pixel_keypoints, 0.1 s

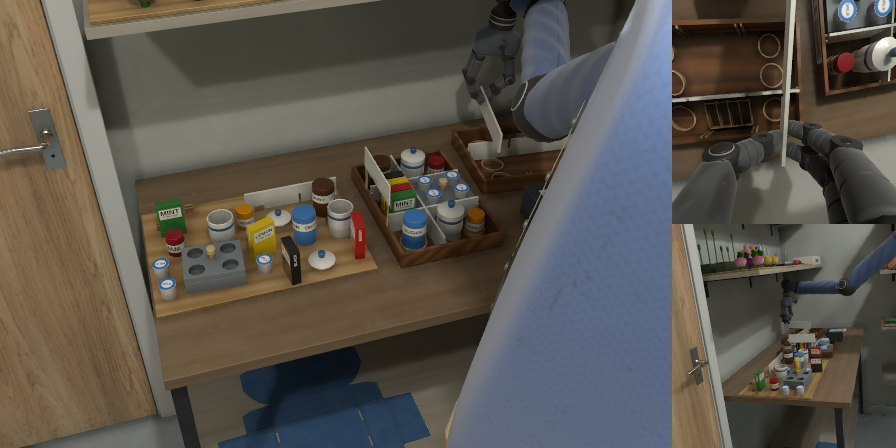R 364 -321 1753, -9 77 64, -99 -3 -10, 0, tips 0 -11 176, 15 10 177, -15 10 177. Base. Camera 1021, -2 -78 -63

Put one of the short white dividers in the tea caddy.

R671238506663304506655305505t500523488i500481491m500482492 B500500500
